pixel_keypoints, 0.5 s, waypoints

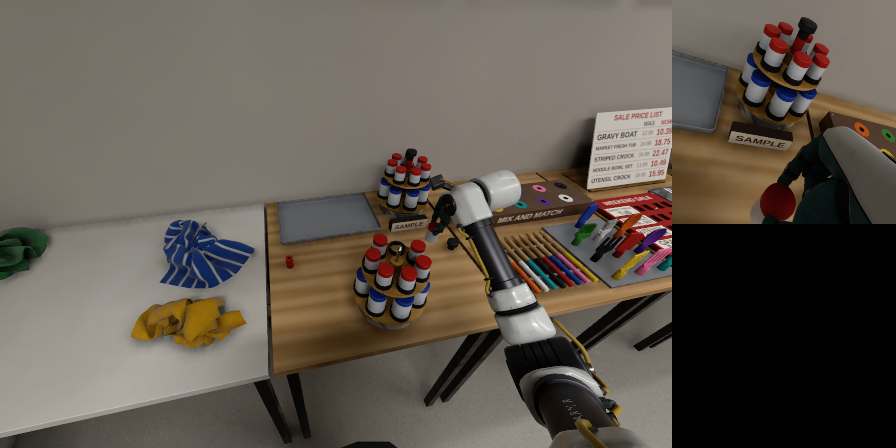R 267 3 737, -22 71 67, 18 -65 74, 17, tips 14 24 124, 15 66 125, 6 45 63, -10 43 56, -22 41 51. Base. Head -16 38. Camera 644, 1 -75 -66

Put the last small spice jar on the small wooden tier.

R593430382572496397571488384t501512498i501489497m500500500r500500500l501500500 B500500500 E499500
